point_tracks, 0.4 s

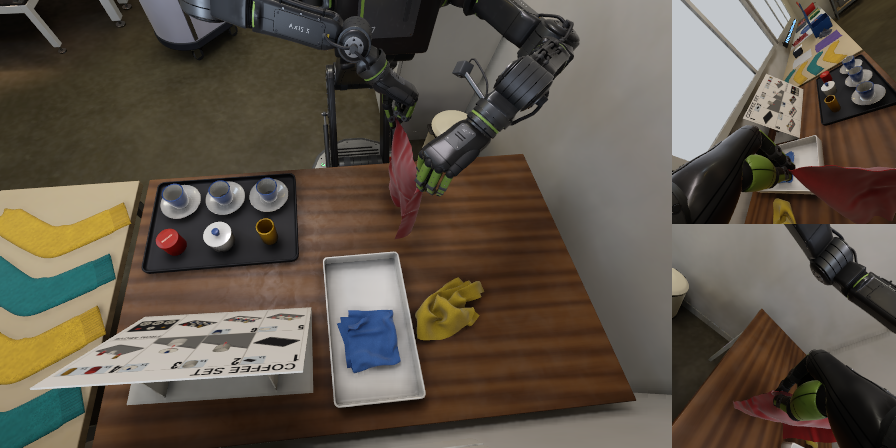R 149 -248 753, 4 65 76, 100 0 -4, 0, tips 15 41 125, 19 50 125, 6 45 63, -10 43 56, -22 42 51. L 180 -87 617, -10 54 84, 85 -39 35, 0, tips 12 -44 125, 22 -51 126, 5 -52 128, -13 -47 122, -27 -49 110. Base. Camera 802, 1 -44 -90
0: (401.4, 73.0, 0.662)
1: (391.0, 122.6, 0.754)
2: (399.1, 122.5, 0.753)
3: (0.015, 0.041, 0.125)
4: (0.019, 0.050, 0.125)
5: (0.006, 0.045, 0.063)
6: (-0.010, 0.043, 0.056)
7: (-0.022, 0.042, 0.051)
10: (448.2, 133.4, 0.516)
11: (427.3, 178.1, 0.620)
12: (419.9, 181.5, 0.613)
13: (0.012, -0.044, 0.125)
14: (0.022, -0.051, 0.126)
15: (0.005, -0.052, 0.128)
16: (-0.013, -0.047, 0.122)
17: (-0.027, -0.049, 0.110)
base: (0.000, 0.000, 0.000)

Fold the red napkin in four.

0: (408.1, 65.5, 0.642)
1: (394.6, 113.8, 0.742)
2: (402.8, 113.5, 0.742)
3: (0.017, 0.060, 0.117)
4: (0.021, 0.032, 0.117)
7: (-0.021, 0.041, 0.052)
10: (441.1, 138.9, 0.523)
11: (425.6, 181.4, 0.628)
12: (417.0, 184.0, 0.623)
13: (0.018, -0.068, 0.115)
14: (0.020, -0.036, 0.119)
15: (0.005, -0.042, 0.122)
